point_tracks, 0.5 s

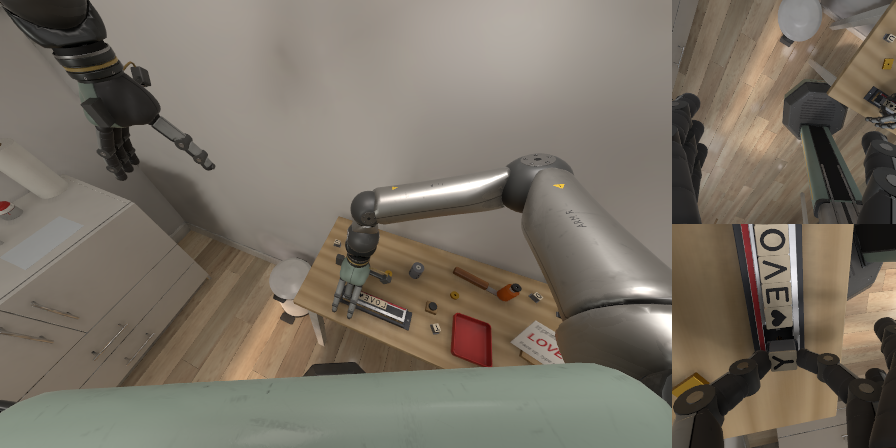R 47 196 682, -6 72 69, -38 62 -68, 17, tips 0 -19 145, 23 78 145, 0 16 146, -23 78 145. L -319 -113 419, 0 61 79, 100 -3 3, 126, tips 0 76 145, 23 -74 147, 0 -74 147, -23 -74 147. Base. Camera 727, 0 -61 -79
0: (355.5, 264.1, 0.599)
1: (352.5, 282.6, 0.695)
2: (348.4, 292.6, 0.670)
3: (0.000, -0.019, 0.145)
4: (0.023, 0.078, 0.145)
5: (0.000, 0.016, 0.146)
6: (-0.023, 0.078, 0.145)
10: (114.6, 94.3, 0.324)
11: (204.2, 161.6, 0.421)
12: (124.6, 163.8, 0.417)
13: (0.000, 0.076, 0.145)
14: (0.023, -0.074, 0.147)
15: (0.000, -0.074, 0.147)
16: (-0.023, -0.074, 0.147)
base: (0.000, 0.000, 0.000)

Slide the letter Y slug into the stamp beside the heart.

0: (356.6, 263.8, 0.610)
1: (352.2, 285.5, 0.697)
2: (349.8, 291.4, 0.681)
3: (0.000, -0.012, 0.143)
5: (0.000, 0.006, 0.142)
10: (114.5, 94.4, 0.324)
11: (204.1, 161.7, 0.421)
12: (124.5, 163.8, 0.417)
